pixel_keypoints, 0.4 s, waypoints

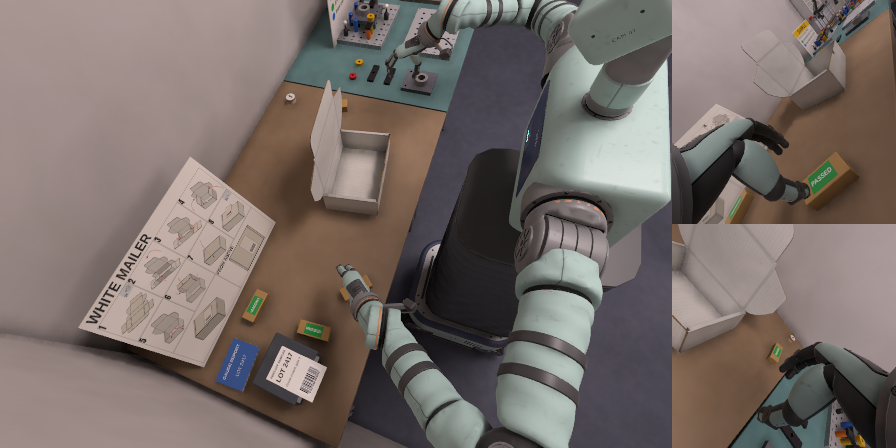R 193 -431 1009, 6 43 90, -98 -13 13, 51, tips 13 8 104, 17 71 105, 3 71 105. L 40 143 830, -3 22 98, 53 83 -17, 51, tips 12 -8 105, 18 -71 105, 4 -71 105. Base. Camera 896, -12 -44 -89

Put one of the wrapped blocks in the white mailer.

R570219500t500501500i500500500m500500500 L523592588527614576512574576t500500500i500500500m500501499 B500500500
